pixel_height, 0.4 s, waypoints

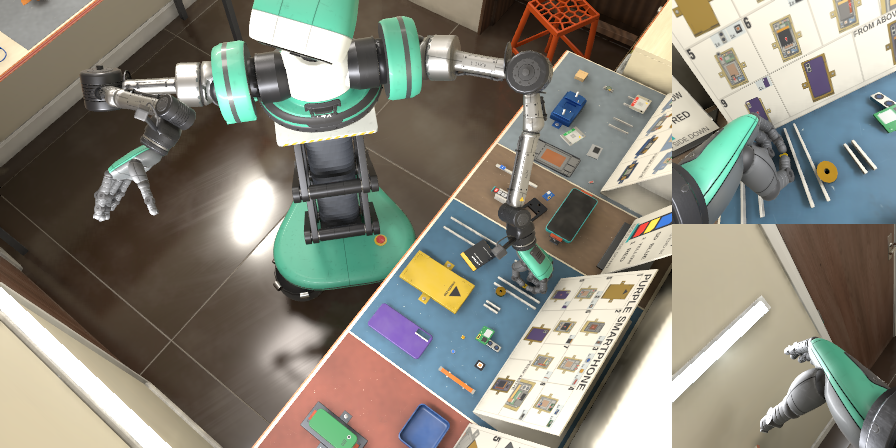R -498 993 581, 3 38 -92, -99 12 2, 96, tips 15 -12 123, 21 106 124, 4 106 125, -13 107 122, -28 104 102. L 370 1456 577, -15 97 -19, -80 -1 60, 0, tips 17 -35 106, 19 -55 108, 7 -44 67, -10 -42 59, -22 -41 54. Base. Camera 1461, -7 88 47, 100 8 0

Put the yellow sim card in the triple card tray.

R125210469 L524283023t501497499i500502499m500500500r500500499l500500500 B500500500
